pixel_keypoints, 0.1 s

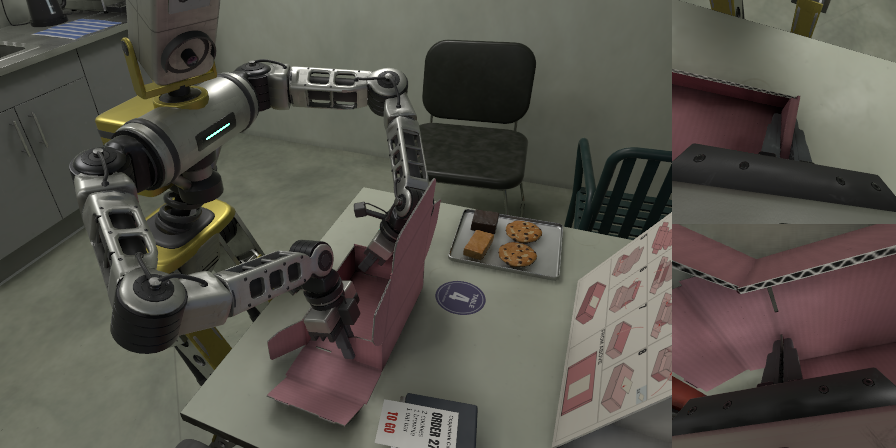R 25 233 958, 32 84 44, 43 -54 72, 2. L 67 88 1154, -42 60 69, 43 -54 73, 10. Base. Camera 1521, -6 -82 -58

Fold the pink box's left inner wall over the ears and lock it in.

R492615503510694507514684503 L558523514532561511527570516 B500500500
